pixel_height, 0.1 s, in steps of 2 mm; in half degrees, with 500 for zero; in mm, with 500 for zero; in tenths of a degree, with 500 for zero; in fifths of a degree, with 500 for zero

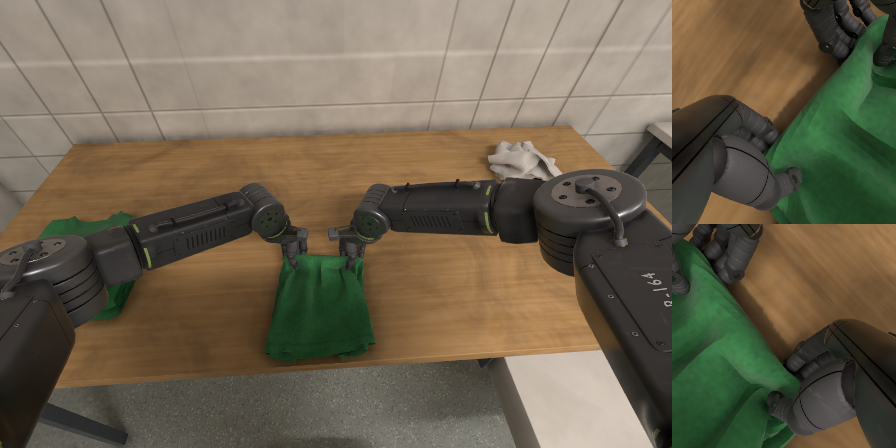R 27 599 413, -5 92 -38, -26 36 90, 4, tips 13 36 101, 17 52 104, 3 53 103, -11 53 102, -23 54 92. L -87 600 414, 3 92 -39, -31 -36 -88, 4, tips 14 -36 102, 17 -52 104, 3 -53 104, -10 -52 102, -23 -53 92. Base. Head 0 48. Camera 1418, 0 74 67, 100 0 0

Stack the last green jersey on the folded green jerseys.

R347265409498500499496t503520490i500487495m501494499r500497500l500498500 L296265409499500501496t503479489i500515495m501506498r500502500l500502500 B500500500
